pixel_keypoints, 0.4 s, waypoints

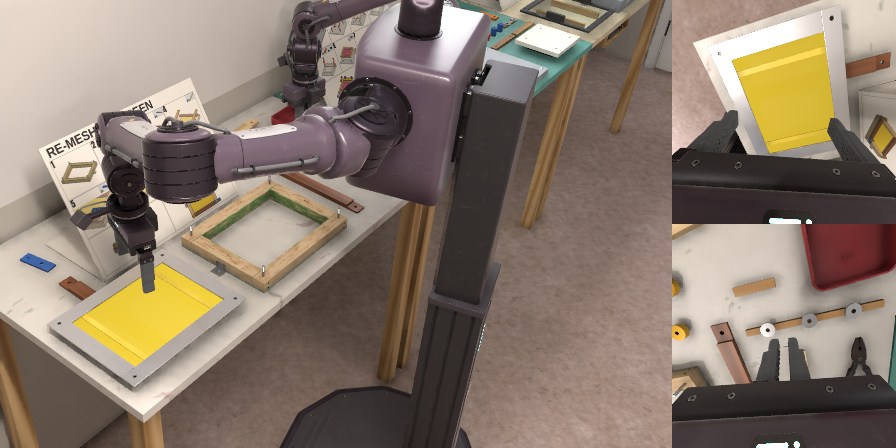R -87 -260 2049, -7 80 60, 70 -40 60, 10. L -368 78 1446, -7 79 61, -55 -54 64, 110. Base. Camera 1131, 7 -79 -61

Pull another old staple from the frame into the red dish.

R467262540463324540468321537 L294484500287533500314593500 B500500500
